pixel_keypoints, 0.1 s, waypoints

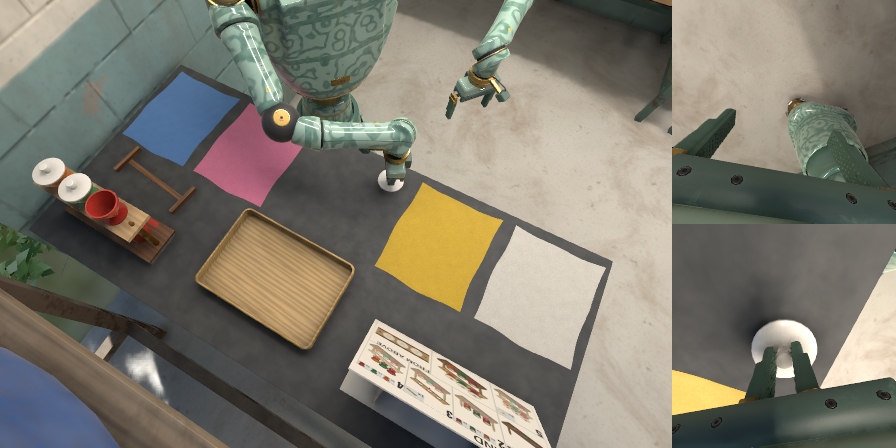R 163 -136 1152, 3 39 92, -2 -92 39, 19. L 394 -347 1168, 2 39 92, -93 34 -12, 110. Base. Camera 1035, -2 -39 -92

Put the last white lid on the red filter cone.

R559390480555431484554417481 L642283500 B500500500
